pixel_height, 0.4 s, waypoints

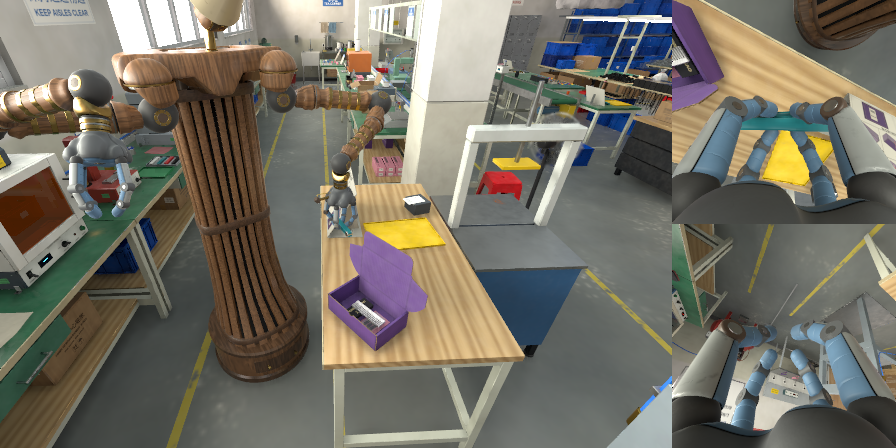R -544 387 660, 8 87 -49, 98 -17 -13, 37, tips 0 -28 179, 28 -1 179, 0 28 178, -28 0 179. L 18 780 1216, 0 100 0, -95 0 30, 33, tips 0 25 179, 27 0 178, -2 -28 178, -29 -1 178. Base. Camera 1019, 0 54 84, 100 0 0

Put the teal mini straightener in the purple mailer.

R105209632500500500501i500500500m500500500r500500500 L324231239499493500485t498488494i489491495m507517492r518510491 B500500500
